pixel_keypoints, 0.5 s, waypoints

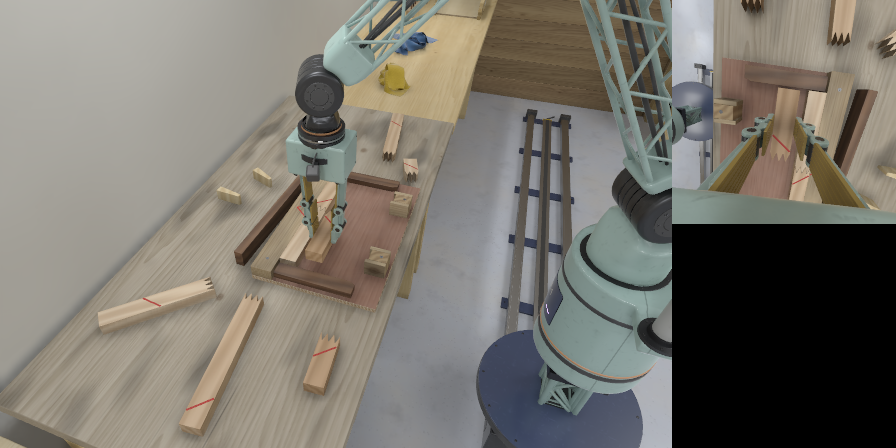R -26 10 1036, 1 75 66, -94 -22 26, 38. Base. Camera 786, 0 -75 -66

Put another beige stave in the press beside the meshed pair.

R486442504498511505478503502 B500500500
